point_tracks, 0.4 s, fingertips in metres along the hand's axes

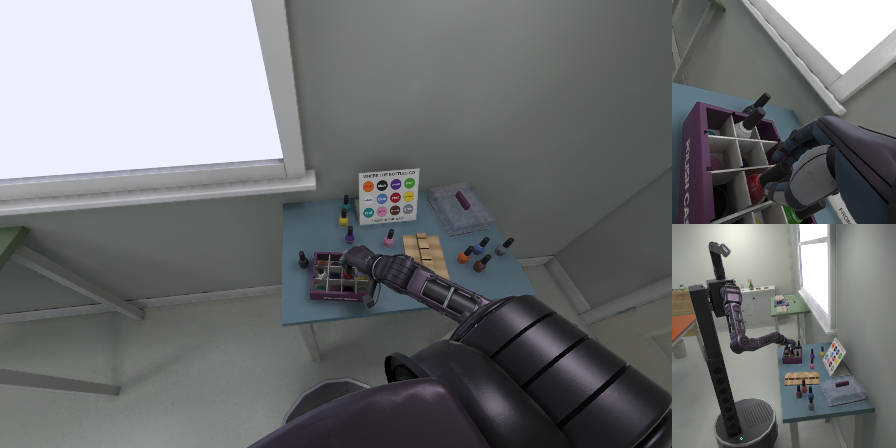R 39 124 712, -14 44 89, -66 -71 25, 21, tips 12 22 105, 20 56 106, 6 56 105, -9 35 50, -19 34 45. Base. Camera 719, 0 -60 -80
0: (359.0, 253.0, 0.606)
1: (354.3, 273.3, 0.707)
2: (344.2, 262.1, 0.717)
3 thumb: (0.012, 0.022, 0.105)
4 index: (0.020, 0.056, 0.106)
5 middle: (0.006, 0.056, 0.105)
6 ring: (-0.009, 0.035, 0.050)
7 little: (-0.019, 0.034, 0.045)
base: (0.000, 0.000, 0.000)

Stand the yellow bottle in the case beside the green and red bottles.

0: (358.3, 243.6, 0.597)
1: (354.5, 266.3, 0.697)
2: (343.8, 253.9, 0.709)
3 thumb: (0.012, 0.020, 0.105)
4 index: (0.020, 0.058, 0.106)
5 middle: (0.006, 0.058, 0.105)
6 ring: (-0.009, 0.035, 0.053)
7 little: (-0.018, 0.034, 0.047)
